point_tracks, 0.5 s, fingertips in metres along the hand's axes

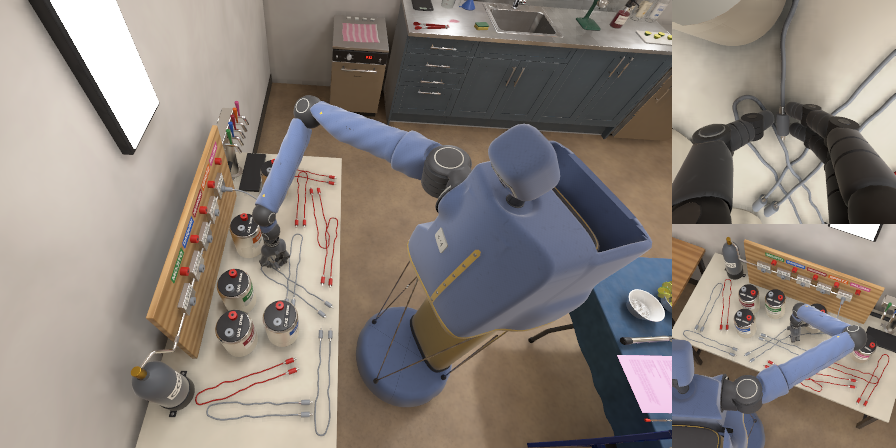R -281 179 1603, -7 58 81, 87 -37 33, 17, tips 0 -25 176, 15 11 178, -15 18 178. Base. Camera 1460, 6 -57 -82
0: (272.7, 248.1, 1.505)
1: (271.2, 263.0, 1.596)
2: (278.4, 259.8, 1.609)
3 thumb: (0.000, -0.025, 0.176)
4 index: (0.015, 0.011, 0.178)
5 middle: (-0.015, 0.018, 0.178)
base: (0.000, 0.000, 0.000)

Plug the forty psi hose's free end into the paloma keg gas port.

0: (272.6, 247.6, 1.503)
1: (272.6, 261.9, 1.597)
2: (277.5, 259.7, 1.605)
3 thumb: (0.000, -0.017, 0.174)
4 index: (0.015, 0.002, 0.176)
5 middle: (-0.015, 0.011, 0.176)
